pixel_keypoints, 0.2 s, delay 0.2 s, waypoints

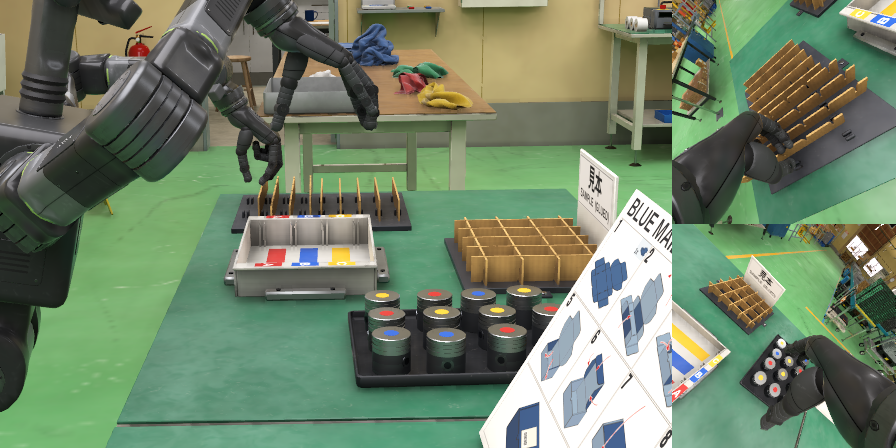R -18 -134 1333, 1 97 25, 98 -6 17, 96, tips 15 -12 123, 21 106 124, 4 106 125, -13 107 122, -28 104 102. L -158 -94 2033, -12 96 25, -99 -12 -4, 14, tips 15 -32 124, 24 -61 126, 7 -61 125, -10 -40 66, -21 -39 60. Base. Camera 486, -2 -97 -26

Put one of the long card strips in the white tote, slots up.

R484205500441347500529342500 L427323522416407530435409529t500500500i500499500m500500500r500500501l500500499 B500500500
